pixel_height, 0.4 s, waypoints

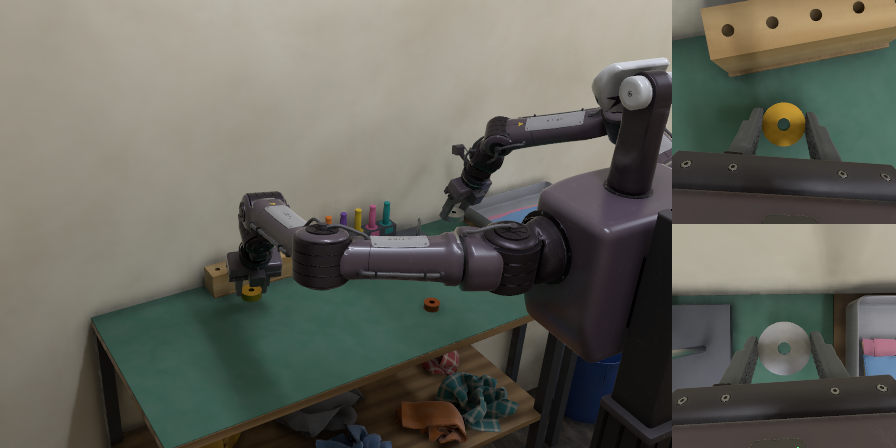R 341 975 1839, -24 91 34, 81 0 58, 55. L -150 987 1471, -11 91 41, 96 0 27, 44. Base. Camera 1038, 2 49 87, 100 -4 0

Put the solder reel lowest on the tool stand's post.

R450196110500500500495 L255273088500500500495 B500500500
